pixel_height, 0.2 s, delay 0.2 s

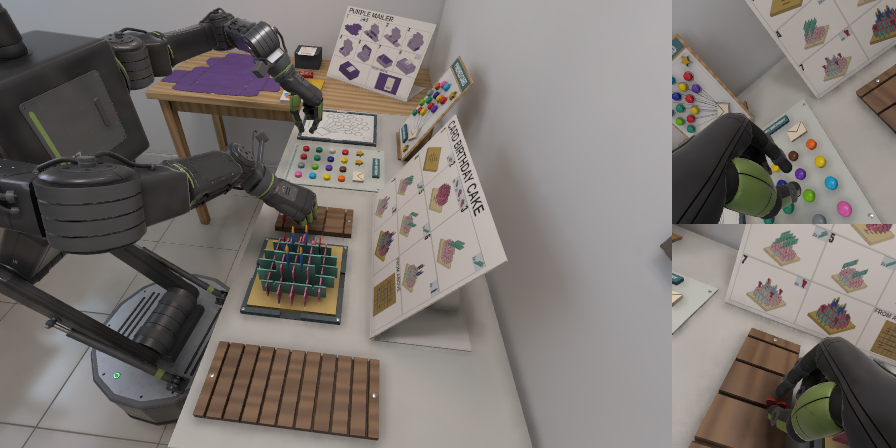R -53 546 580, 11 95 30, 98 -5 -20, 2, tips 15 34 125, 16 59 125, 6 44 74, -10 41 66, -21 39 60. L -58 432 797, -1 100 -2, -100 -1 9, 3, tips 15 -34 125, 16 -60 125, 7 -44 74, -10 -40 66, -21 -39 59. Base. Camera 591, 3 70 71, 100 -5 0

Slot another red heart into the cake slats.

R303217036500500500501t500500500i500501500m500500500r500500499l500500499 L306127159500500500501t500500500i500500501m500500500l499500499 B500500500
